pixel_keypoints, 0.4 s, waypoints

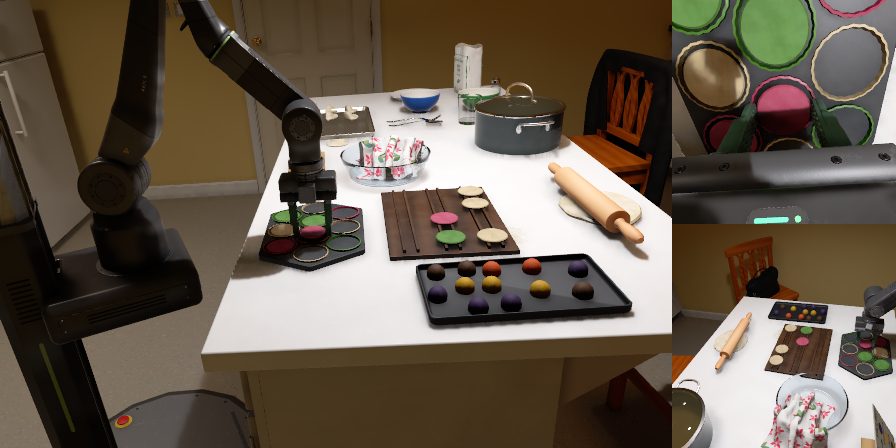R -48 12 1106, 7 90 42, 100 -5 -5, 56. Base. Camera 503, -7 -90 -42

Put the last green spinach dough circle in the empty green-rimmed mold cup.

R470425500455509500497506499 B500500500
